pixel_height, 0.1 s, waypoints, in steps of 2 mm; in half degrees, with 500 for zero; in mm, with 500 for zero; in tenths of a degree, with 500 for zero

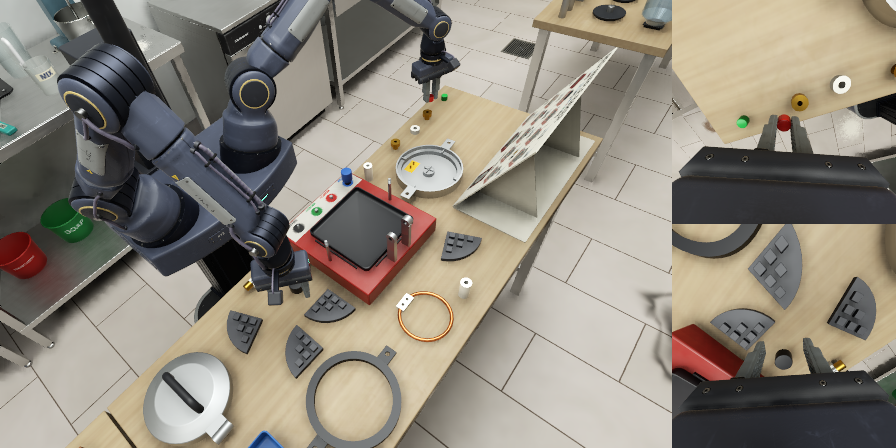R -190 784 440, 0 100 0, -99 0 -17, 54. L 192 792 1095, 1 100 0, -90 1 -43, 19. Base. Camera 1692, -9 78 62, 99 12 0

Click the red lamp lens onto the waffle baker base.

R290293454500500500500 L412093485500501500482 B501500500
